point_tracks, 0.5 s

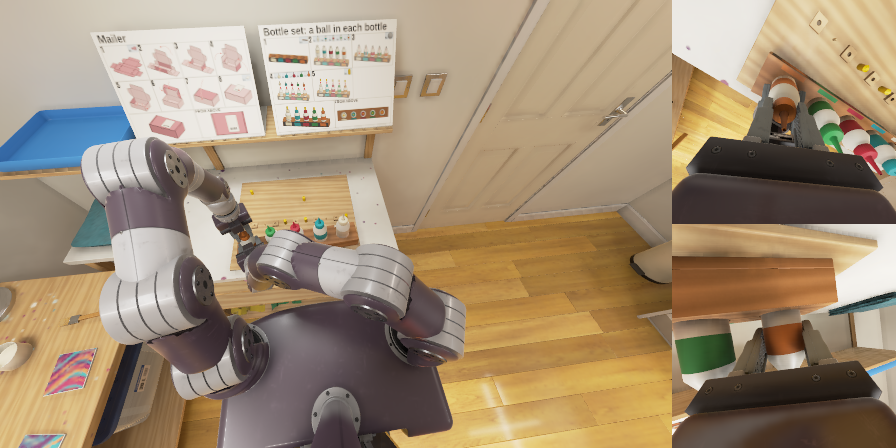R -309 71 812, -45 -38 81, -86 44 -27, 49. L -310 36 760, 0 54 84, 85 -45 28, 32. Base. Camera 804, 0 -54 -84
0: (254.0, 259.8, 0.714)
1: (257.9, 238.4, 0.821)
2: (239.5, 247.2, 0.802)
10: (228.5, 213.2, 0.659)
11: (250.0, 230.2, 0.767)
12: (235.2, 237.3, 0.753)
base: (0.000, 0.000, 0.000)

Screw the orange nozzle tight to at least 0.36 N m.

0: (254.2, 259.9, 0.714)
1: (256.9, 239.0, 0.820)
2: (240.8, 246.7, 0.803)
10: (228.7, 213.2, 0.659)
11: (252.2, 229.3, 0.770)
12: (233.0, 238.4, 0.751)
